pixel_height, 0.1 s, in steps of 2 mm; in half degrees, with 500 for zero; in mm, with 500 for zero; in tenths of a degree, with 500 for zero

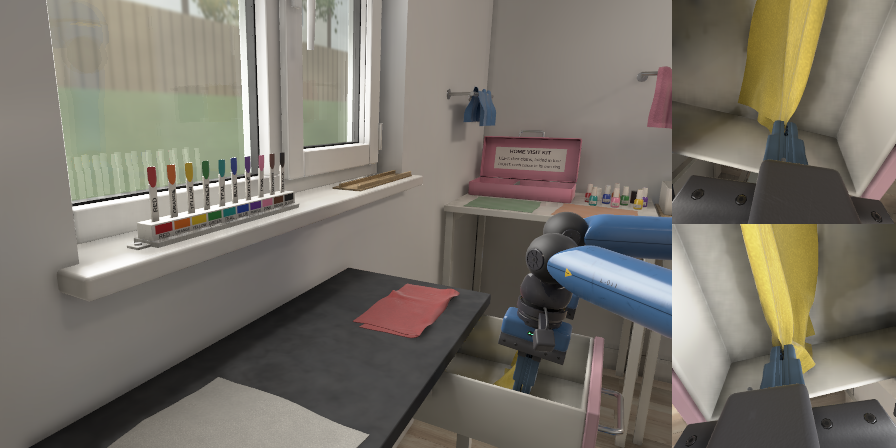R 393 428 834, -10 99 6, -86 -12 50, 2. L 301 428 676, -10 99 5, 86 11 -50, 2. Base. Camera 1163, 0 23 97, 100 0 0

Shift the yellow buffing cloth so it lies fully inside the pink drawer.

R544349361498500497498 L529397361499500498498 B500500500
